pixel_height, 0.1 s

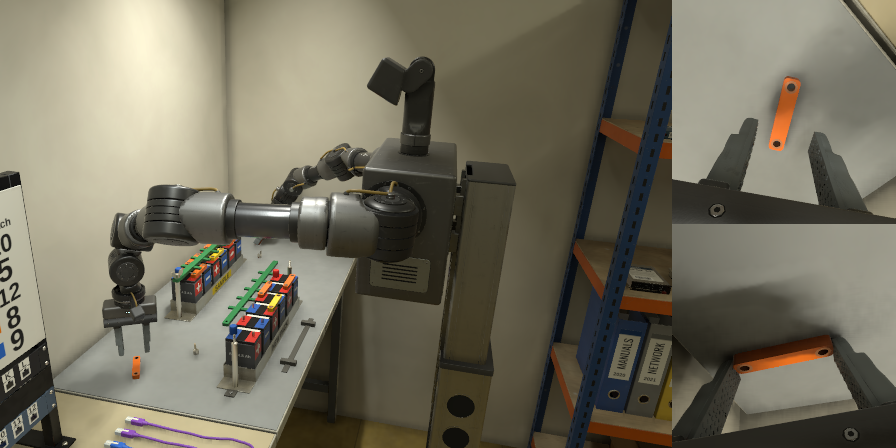R -260 732 1867, -50 86 6, -11 0 -99, 78. L -434 691 1028, 0 100 0, -95 0 -32, 44. Base. Camera 749, 2 33 94, 100 -5 0

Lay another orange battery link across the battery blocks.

R259234028500499500494 L133347058 B500500500
